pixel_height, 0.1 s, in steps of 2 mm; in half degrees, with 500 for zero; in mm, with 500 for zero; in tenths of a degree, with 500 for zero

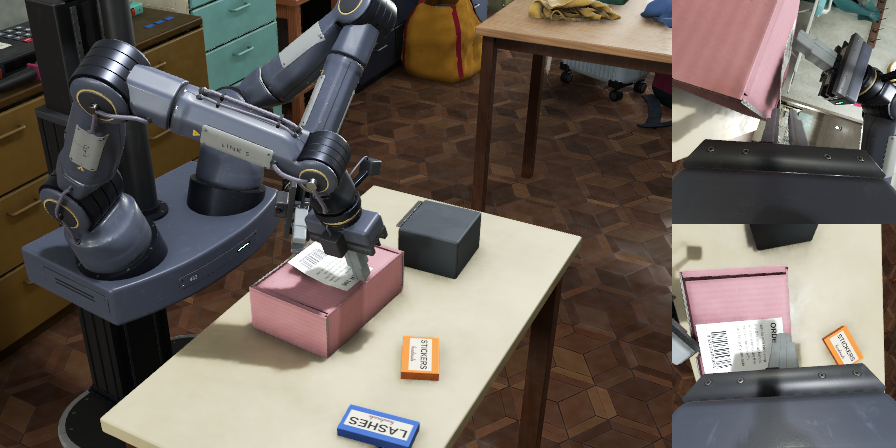R 24 721 1105, 24 95 22, 82 -8 -56, 0. L -76 712 1180, -1 13 -99, 18 -97 -13, 12. Base. Camera 1594, -1 50 87, 100 2 0

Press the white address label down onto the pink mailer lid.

R360273434500500501500 L284235441501502499500 B500500500
